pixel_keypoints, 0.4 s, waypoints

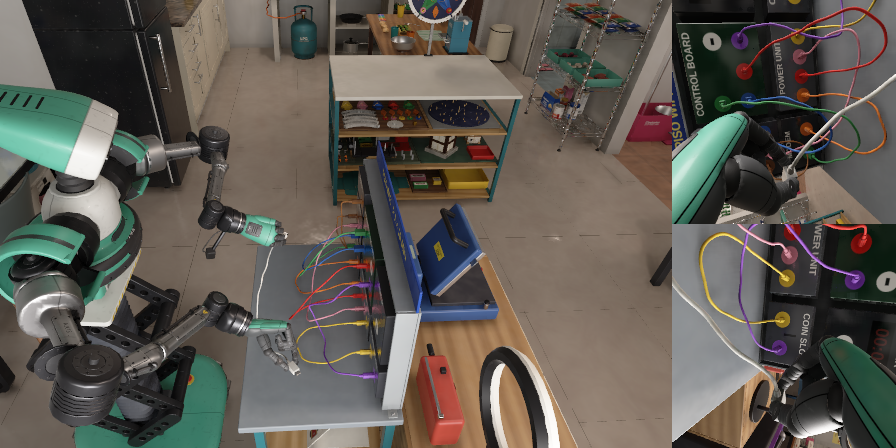R -111 327 1077, 47 88 -6, 78 -38 49, 3, tips 14 36 124, 16 62 126, 6 45 63, -10 43 56, -22 42 51. L -167 43 1334, 39 9 91, -85 -33 40, 4, tips 15 -34 124, 15 -61 126, 7 -45 63, -10 -43 55, -22 -42 50. Base. Camera 1840, 2 -78 -62

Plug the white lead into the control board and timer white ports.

R433627477463690492467683491t504527488i504472487m500500500r500500500l501499501 L416515440446524434450529434t503478491i504522491m500500500r500499500l500500500 B500500500
